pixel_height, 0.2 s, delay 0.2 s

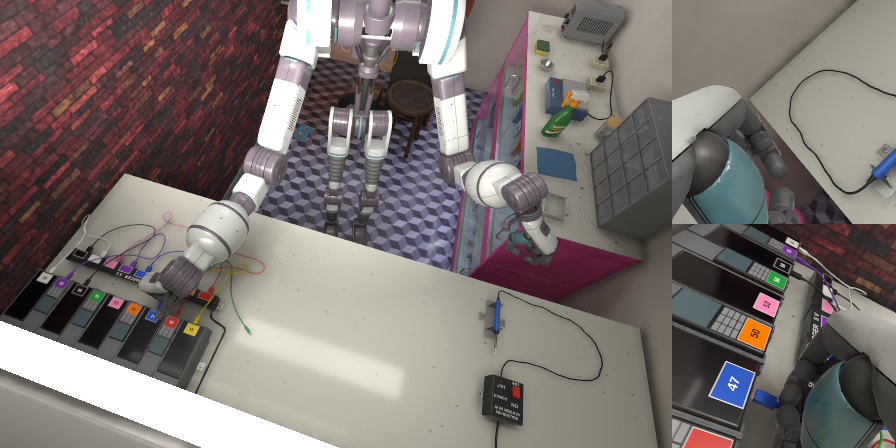R -488 1051 319, -4 99 -10, -92 0 40, 0, tips 24 48 134, 27 66 136, 9 54 93. L 611 902 425, 1 100 0, -84 1 54, 3, tips 24 -41 133, 27 -75 135, 9 -55 93. Base. Camera 1102, 4 86 50, 100 -5 0

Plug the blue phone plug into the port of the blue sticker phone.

R163299057t502509495i502491495m500500497 L520255201500500500499t500500501i500500501m500500501 B500500500
